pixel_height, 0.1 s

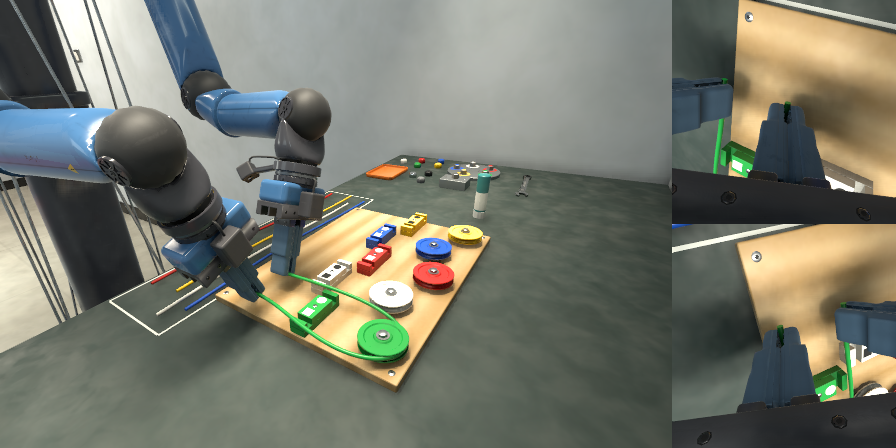R -127 270 391, 25 92 30, 53 -39 76, 4. L -89 271 447, -19 92 -34, 52 39 76, 4. Camera 319, -2 42 91, 100 4 0

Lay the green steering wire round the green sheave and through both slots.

R247285048502500501497 L278265048501501502496
